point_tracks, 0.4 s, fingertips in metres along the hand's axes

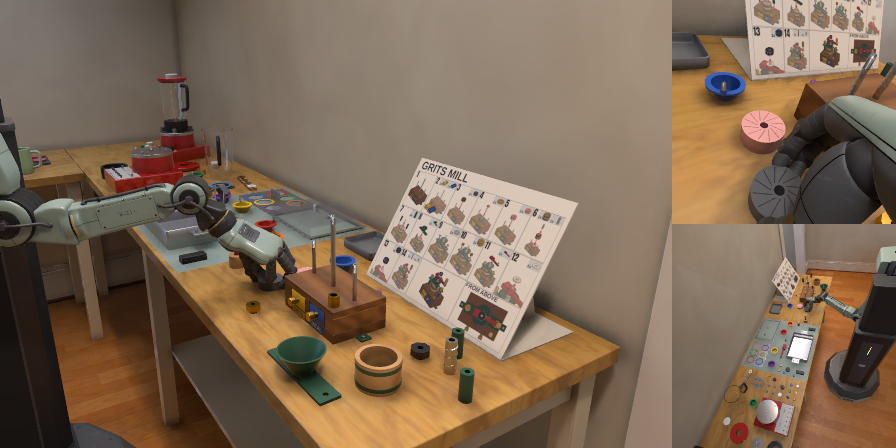R -146 120 1255, 11 78 61, 95 9 -29, 49, tips 19 19 148, 31 88 150, 9 87 149, -13 49 72. Base. Camera 1327, 0 -94 -33
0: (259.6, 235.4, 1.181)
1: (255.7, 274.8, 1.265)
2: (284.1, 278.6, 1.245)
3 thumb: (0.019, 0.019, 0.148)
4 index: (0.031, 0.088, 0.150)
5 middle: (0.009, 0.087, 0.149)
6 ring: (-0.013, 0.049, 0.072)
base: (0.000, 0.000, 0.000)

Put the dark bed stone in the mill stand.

0: (260.9, 217.3, 1.162)
1: (261.0, 258.6, 1.244)
2: (282.9, 262.2, 1.226)
3 thumb: (0.020, 0.033, 0.146)
4 index: (0.030, 0.082, 0.149)
5 middle: (0.008, 0.079, 0.147)
6 ring: (-0.013, 0.050, 0.069)
